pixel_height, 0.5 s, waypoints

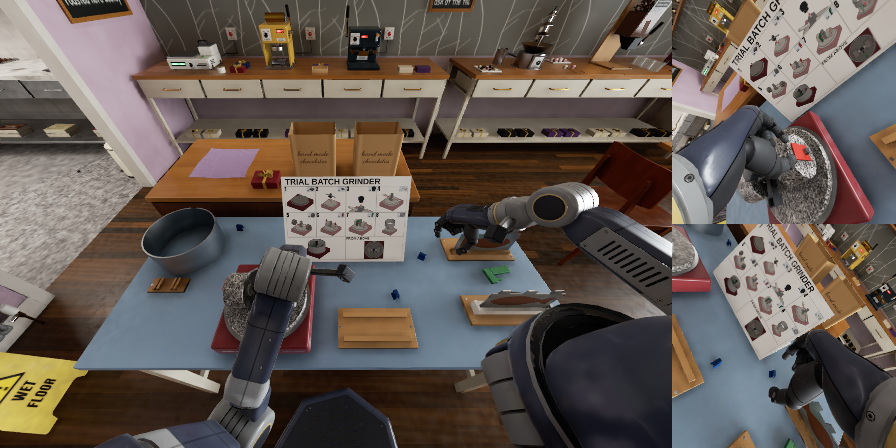R 289 451 358, 0 100 0, -54 0 84, 32, tips 15 15 124, 15 79 125, 6 43 75, -10 40 66, -21 39 60. L -99 496 281, -15 99 -1, 6 0 -100, 11, tips 15 -28 124, 15 -64 125, 7 -44 74, -9 -41 66, -21 -39 59. Base. Camera 687, 0 73 68, 100 0 0

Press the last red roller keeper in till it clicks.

R448241237500500500501t500500500i500500500m500500500r500500500l500500499 L295277191500500500489t500492500i501508500m500500500r500500499l500500500 B500500500
